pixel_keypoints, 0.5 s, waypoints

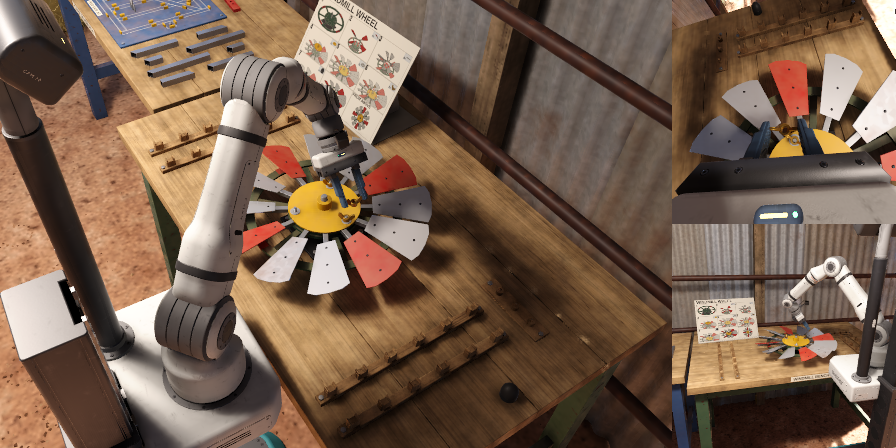R 40 -58 1487, 33 91 24, -89 39 -25, 38. Base. Camera 1202, 2 -68 -73

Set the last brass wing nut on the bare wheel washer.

R442388528472452527454466527 B500500500
